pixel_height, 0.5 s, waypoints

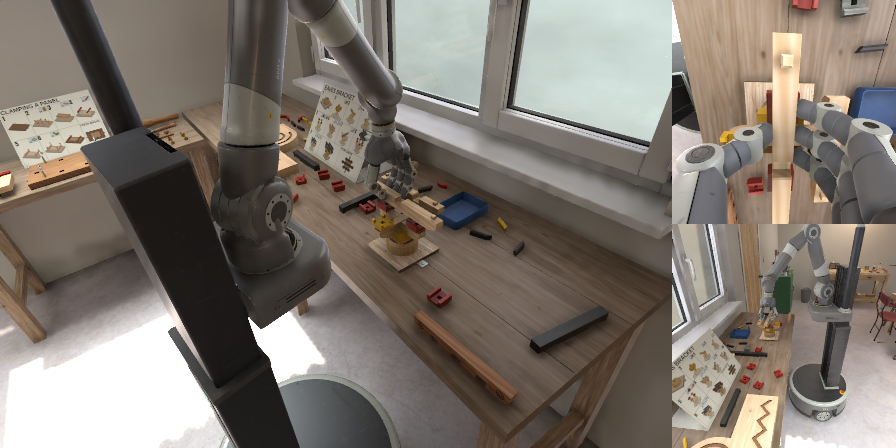R 84 572 933, 5 100 4, 85 -6 52, 18, tips 0 -22 175, 30 19 178, 0 19 178, -30 20 177. Base. Camera 754, -7 58 81, 99 11 0

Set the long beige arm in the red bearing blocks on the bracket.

R390192172500501500486t500522491i500488496m500487495r500489496 B500500500
